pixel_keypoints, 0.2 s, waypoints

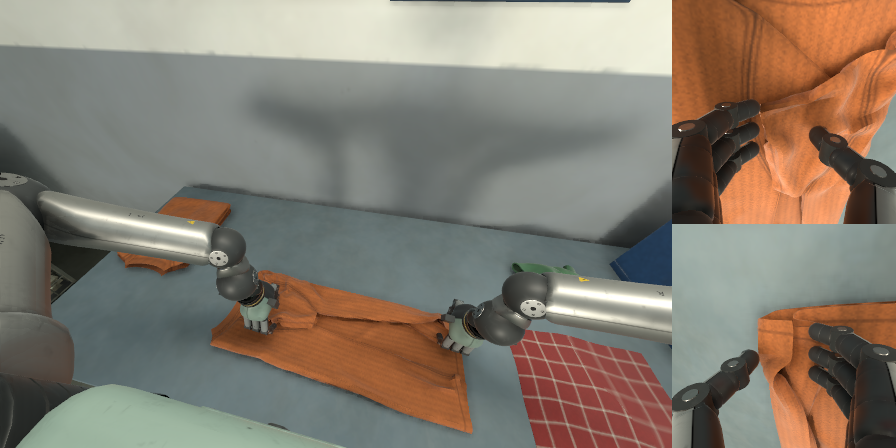R 310 277 638, 7 42 90, -28 88 -39, 46, tips 0 -33 145, 23 31 147, 0 31 147, -23 31 147. L -184 246 660, 5 57 82, 27 -80 54, 46, tips 0 33 145, 23 -30 146, 0 -31 147, -23 -31 147. Base. Head 12 45. Camera 692, 0 -71 -71

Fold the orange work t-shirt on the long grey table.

R633645495615629498612672490t500500500i500500500m500500500r500500500 L419606495439609498428648490t500501500i500499500m500500500r500500499
